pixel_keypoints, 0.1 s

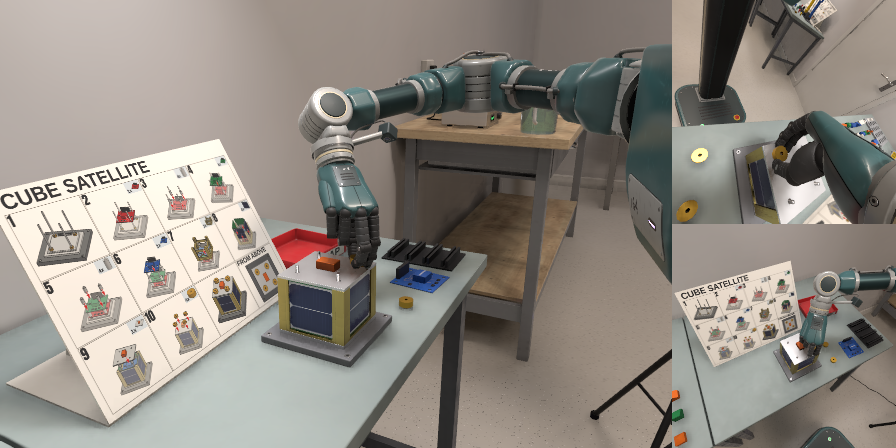R 32 48 814, 0 95 31, 34 29 -89, 17, tips 15 31 124, 24 63 126, 6 62 125, -10 42 56, -22 41 51. Base. Camera 420, -1 -95 -31

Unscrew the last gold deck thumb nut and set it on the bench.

R521430499515543488526548510t501512496i499491497m500495498r500500500l501500500 B500500500
